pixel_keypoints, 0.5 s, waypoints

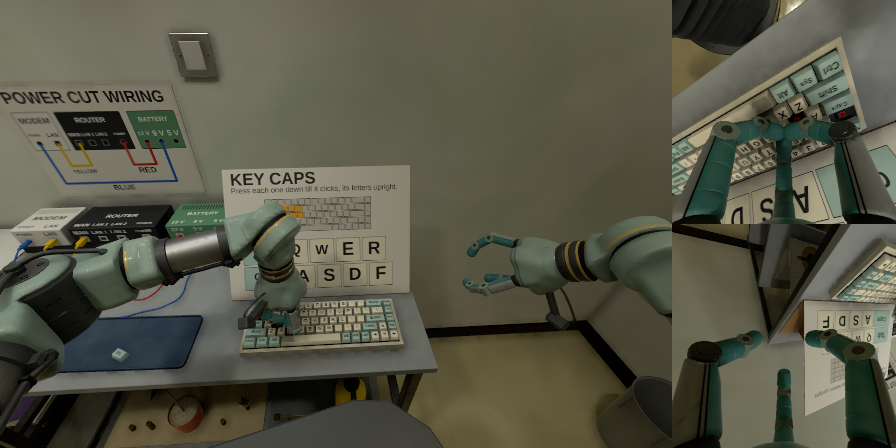R 284 93 548, -44 23 87, -84 -44 -31, 56, tips 0 -36 147, 31 18 147, -31 18 146. L -101 201 568, 0 80 60, -100 3 -5, 0, tips 0 8 134, 7 -4 134, -7 -4 134. Base. Camera 535, 0 -80 -60

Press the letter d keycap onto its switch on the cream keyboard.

R706559501652578499628558502t500500500i500500500m500500500 L428579473431637482444636482t500504499i502499498m498499498 B500500500
